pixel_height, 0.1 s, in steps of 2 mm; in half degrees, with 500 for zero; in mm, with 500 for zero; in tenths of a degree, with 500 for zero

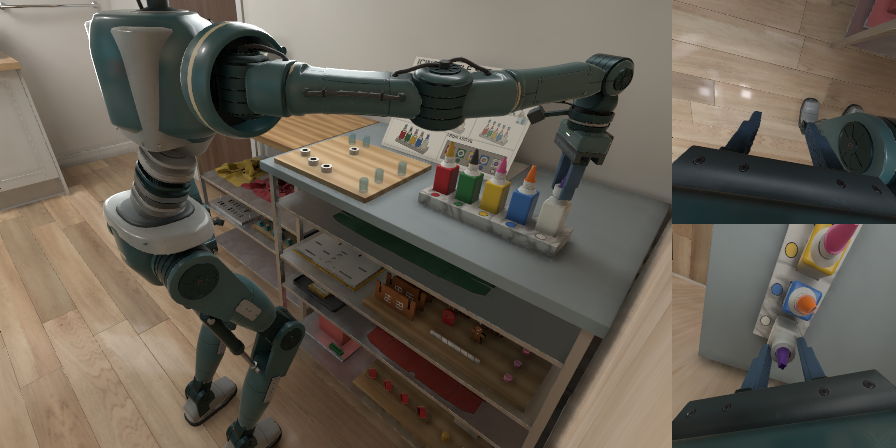R 446 325 662, -1 100 -1, 16 1 99, 35. L -450 847 1082, 0 100 -1, 71 0 -71, 61. Base. Camera 1309, 1 53 85, 100 -1 0

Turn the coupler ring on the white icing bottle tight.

R562188492500500500496 L207262231
